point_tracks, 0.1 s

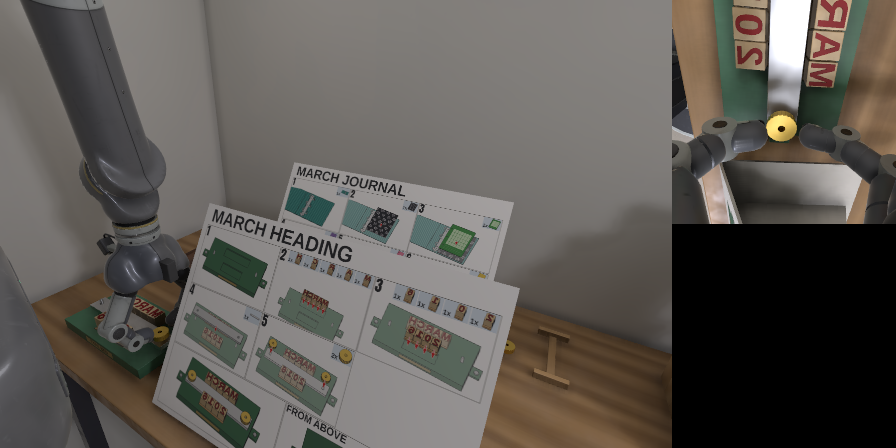R -293 178 609, -2 91 42, 50 -35 79, 26, tips 0 -26 158, 30 121 160, 0 23 160, -30 124 157. Base. Camera 1265, 2 -91 -42
0: (145.8, 267.8, 0.559)
1: (147.5, 337.5, 0.591)
2: (171.6, 321.5, 0.627)
3: (0.000, -0.026, 0.158)
4: (0.030, 0.121, 0.160)
5: (0.000, 0.023, 0.160)
6: (-0.030, 0.124, 0.157)
base: (0.000, 0.000, 0.000)

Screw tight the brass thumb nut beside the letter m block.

0: (146.0, 268.1, 0.560)
1: (153.3, 336.9, 0.594)
2: (166.3, 322.3, 0.627)
3: (0.000, -0.021, 0.158)
4: (0.030, 0.124, 0.157)
5: (0.000, 0.018, 0.160)
6: (-0.030, 0.125, 0.157)
